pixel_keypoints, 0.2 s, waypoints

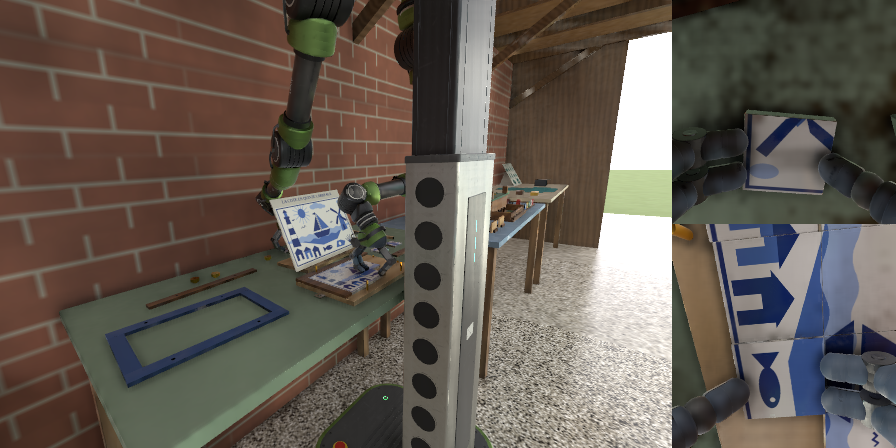R 110 149 902, 4 98 20, -75 -10 65, 42, tips 0 -29 129, 12 30 131, -12 30 131. L -190 105 1239, 4 98 21, 87 -13 48, 42, tips 0 30 130, 12 -30 131, -12 -30 131. Base. Camera 358, -3 -98 -21

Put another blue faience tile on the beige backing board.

R535516500542576505529572495t500502499i500498499m500498500 L451494500458535497448538503t500494498i500505498m500505498 B500500500
